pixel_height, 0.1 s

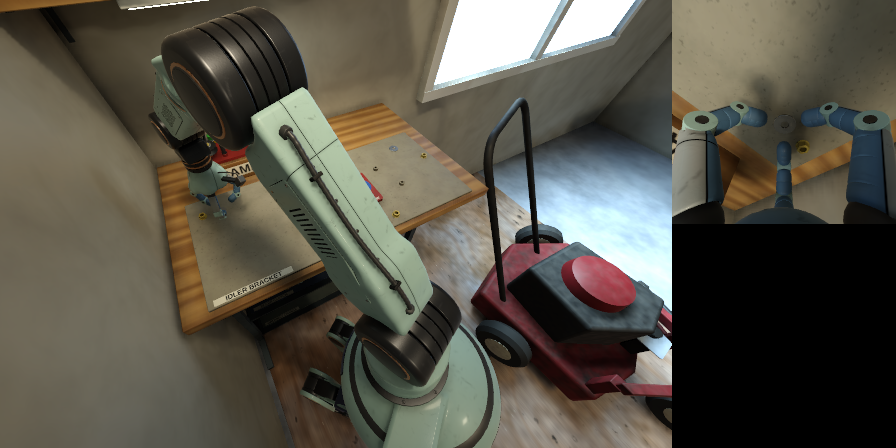R -316 541 466, 1 100 0, -66 1 -75, 42, tips 0 -29 133, 25 14 133, -25 15 133. Base. Camera 574, 0 80 60, 100 0 0

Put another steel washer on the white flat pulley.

R219207025500501501501t500500500i500501500m500500500 B500500500
